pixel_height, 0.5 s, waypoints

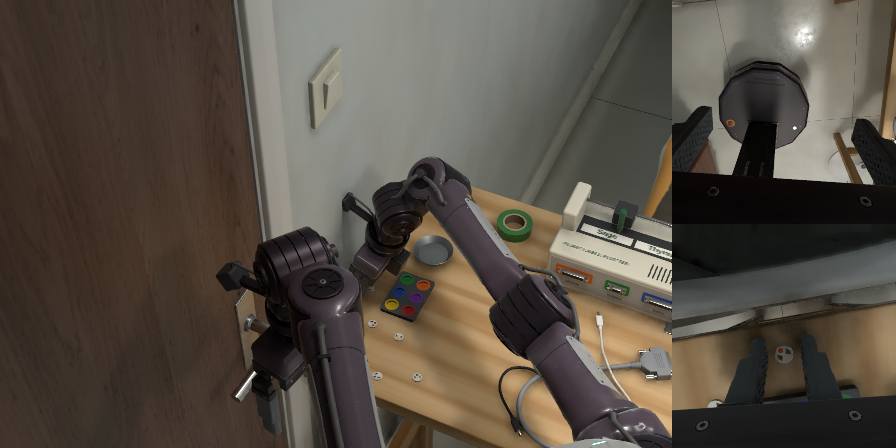R 1 1420 1213, -23 96 15, 53 0 85, 26. L -72 1053 742, 0 100 0, 61 0 79, 110. Camera 1439, -3 73 69, 100 4 0

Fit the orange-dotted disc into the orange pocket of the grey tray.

R366281015500500501500 L305386386500500500500
